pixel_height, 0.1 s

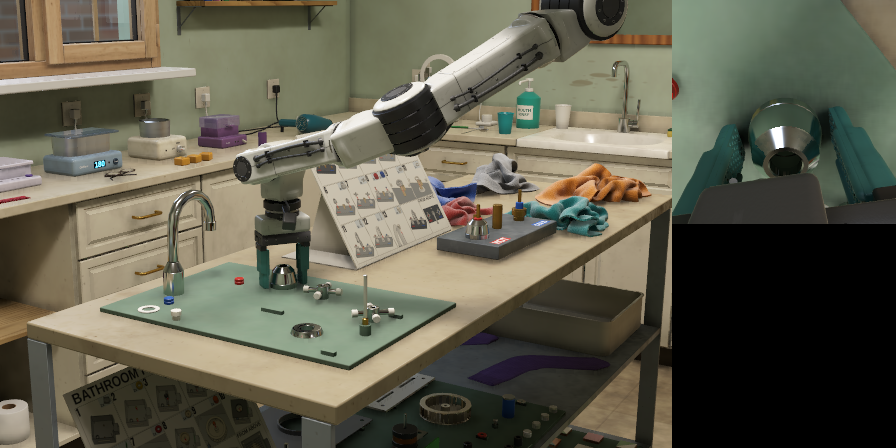R -101 506 1728, 0 100 1, 93 0 38, 65. Base. Camera 529, 0 23 97, 100 0 0

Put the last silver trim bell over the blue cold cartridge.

R283278022499500500480 B500500500
